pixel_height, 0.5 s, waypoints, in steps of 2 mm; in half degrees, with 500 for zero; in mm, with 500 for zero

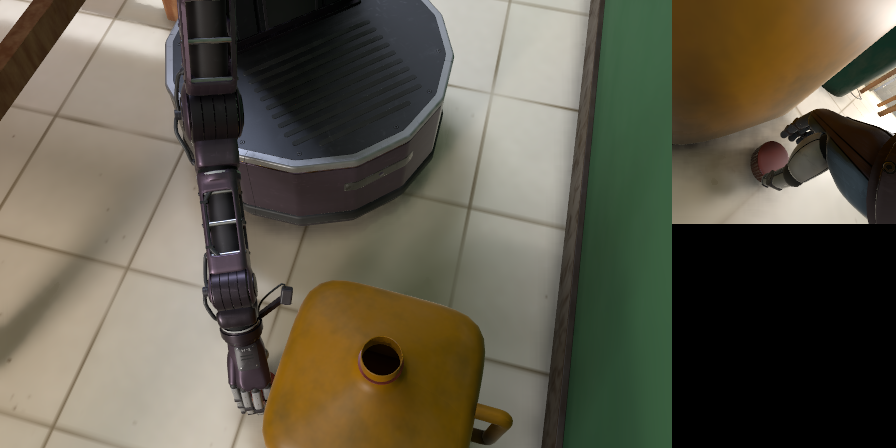R -125 1067 302, 1 100 1, 19 1 -98, 56, tips 13 9 106, 18 76 107, 3 80 105, -10 82 102, -24 83 89. Camera 1108, 0 87 49, 100 0 0

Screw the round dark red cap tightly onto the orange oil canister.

R264384008499500501517t500487498i500505499m500502500r500500500l500500500
